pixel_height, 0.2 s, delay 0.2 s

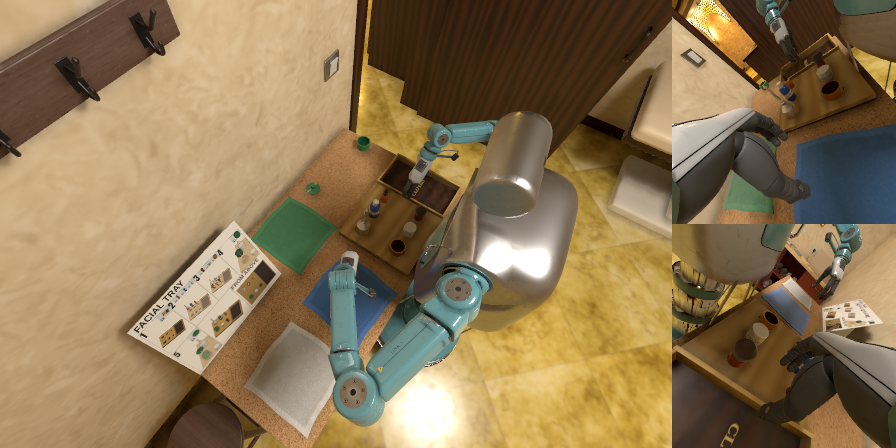R 316 1104 734, 0 100 0, -63 0 -77, 65, tips 15 7 125, 21 87 126, 4 87 125. L 58 1060 378, 0 100 0, -15 0 -99, 70, tips 15 -4 125, 21 -89 126, 4 -90 125. Base. Camera 1223, 1 89 46, 100 -1 0

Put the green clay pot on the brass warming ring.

R402171123501522500507t500496500i500503500m500503500 L348271163500500500500t500500500i500500500m500500500
